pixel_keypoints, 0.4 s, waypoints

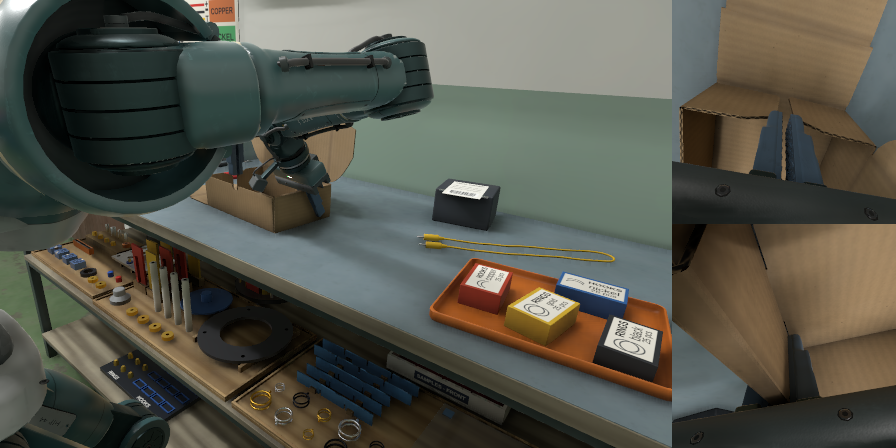R -43 -32 900, 30 70 65, -73 -27 62, 9. L -235 -128 1000, -4 94 35, 67 -24 70, 6. Base. Camera 307, 4 -94 -34

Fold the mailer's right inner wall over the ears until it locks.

R483416469505486475498482469 L414344469421422473410426467 B500500500
